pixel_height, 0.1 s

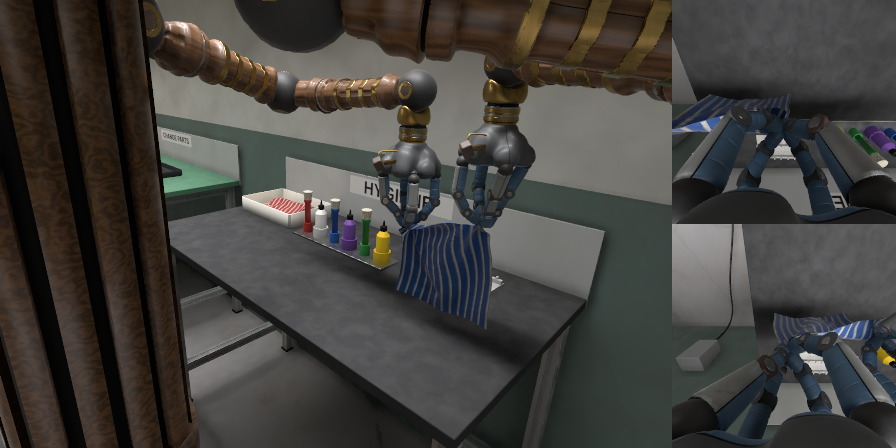R 295 245 750, 0 100 0, 2 0 100, 0, tips 0 0 179, 16 4 174, 3 10 169, -8 9 183. L 165 298 883, 0 100 0, -100 0 2, 0, tips 0 4 175, 12 -1 170, 0 -14 171, -14 -4 176. Base. Camera 529, 1 33 94, 100 -2 0

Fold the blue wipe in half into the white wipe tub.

R485218284t500532477i468495476m497481486r551491459 L404220231t500477482i481501486m500523484r536504472 B500500500
